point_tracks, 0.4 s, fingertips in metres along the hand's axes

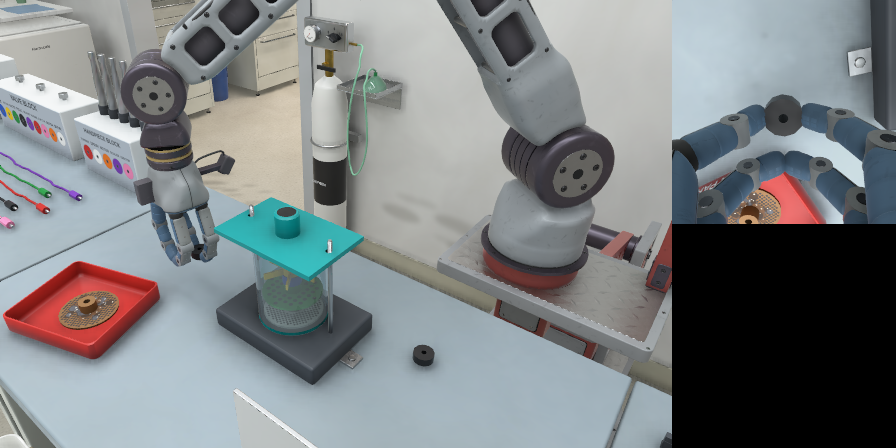R -221 43 764, 0 84 54, 65 41 -64, 20, tips 18 -18 146, 18 18 146, -18 6 142, -18 -6 142. Base. Camera 511, 0 -85 -53
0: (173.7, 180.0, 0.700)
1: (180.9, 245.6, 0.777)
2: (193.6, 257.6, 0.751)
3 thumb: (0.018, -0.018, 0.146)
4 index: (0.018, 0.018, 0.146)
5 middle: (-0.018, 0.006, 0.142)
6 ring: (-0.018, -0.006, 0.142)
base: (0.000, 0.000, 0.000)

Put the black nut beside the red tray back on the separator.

0: (181.1, 116.7, 0.633)
1: (191.2, 197.1, 0.706)
2: (199.0, 204.7, 0.689)
3 thumb: (0.018, -0.003, 0.140)
4 index: (0.018, -0.003, 0.138)
5 middle: (-0.018, -0.002, 0.138)
6 ring: (-0.018, 0.003, 0.138)
